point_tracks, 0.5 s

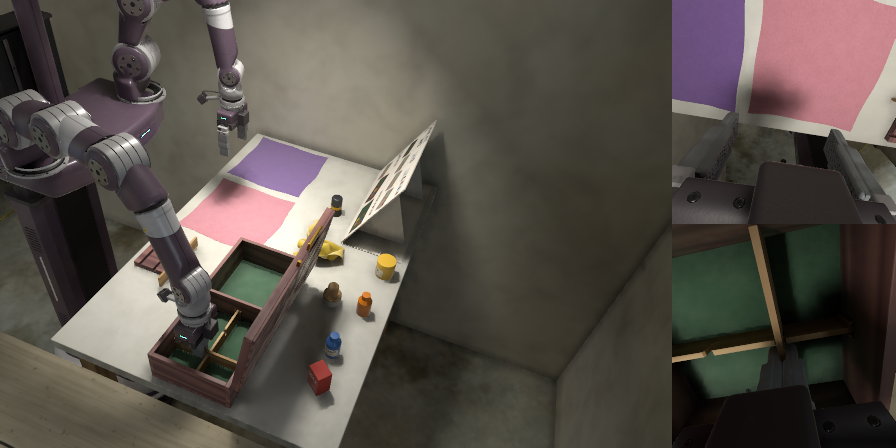R -313 288 1167, -10 75 66, -35 59 -72, 5. L -307 -242 1521, -10 75 65, -35 59 -73, 94. Base. Camera 1060, 11 -75 -66
0: (194.5, 315.5, 1.088)
1: (202.0, 344.1, 1.176)
2: (196.1, 352.5, 1.158)
10: (231.3, 106.1, 1.442)
11: (222.9, 151.4, 1.480)
12: (242.0, 133.4, 1.562)
base: (0.000, 0.000, 0.000)

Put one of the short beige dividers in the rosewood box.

0: (194.3, 316.7, 1.091)
1: (201.2, 346.0, 1.177)
2: (196.5, 352.7, 1.162)
10: (231.4, 106.1, 1.443)
11: (222.9, 151.4, 1.480)
12: (242.0, 133.4, 1.563)
